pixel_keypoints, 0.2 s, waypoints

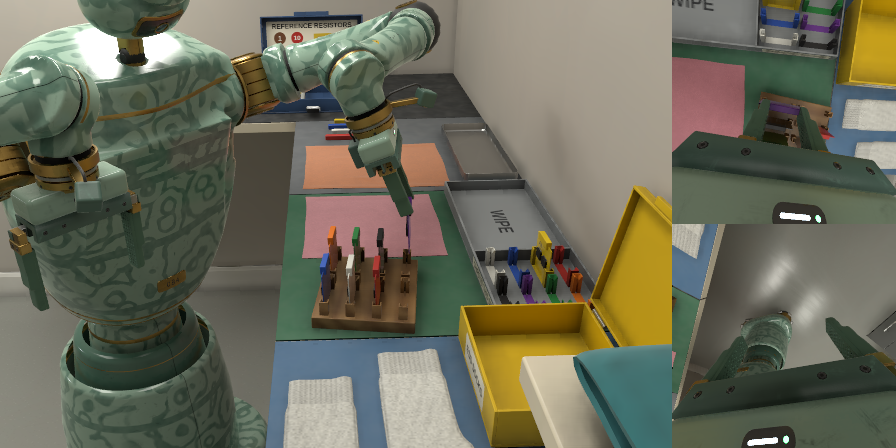R -282 60 791, 2 89 46, -69 35 -63, 110. L 104 -36 1037, 40 83 38, -12 46 -88, 39. Base. Camera 595, -2 -89 -46

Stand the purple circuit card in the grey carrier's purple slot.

R234434500 L563350478592469485590447479 B500500500
